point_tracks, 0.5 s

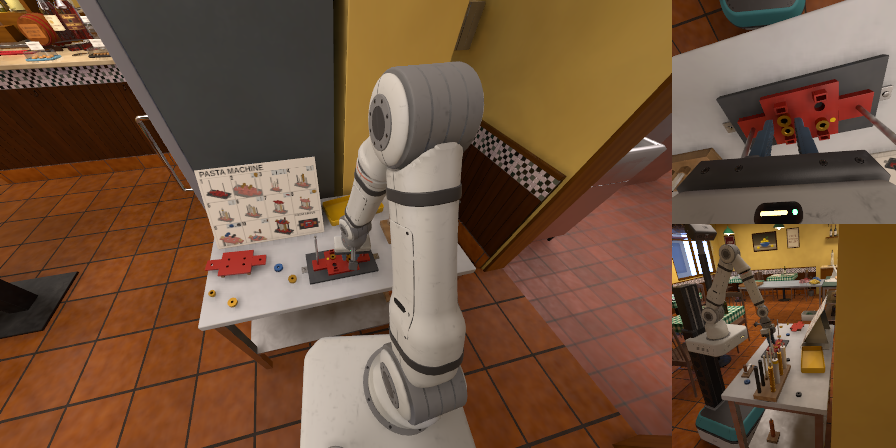R 50 115 790, -1 51 86, -100 4 -3, 30. Base. Camera 721, 0 -66 -75
0: (351.5, 240.4, 0.687)
1: (356.0, 255.3, 0.791)
2: (342.0, 255.9, 0.789)
base: (0.000, 0.000, 0.000)

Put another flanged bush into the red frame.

0: (350.6, 238.7, 0.690)
1: (355.8, 254.3, 0.793)
2: (341.9, 253.8, 0.794)
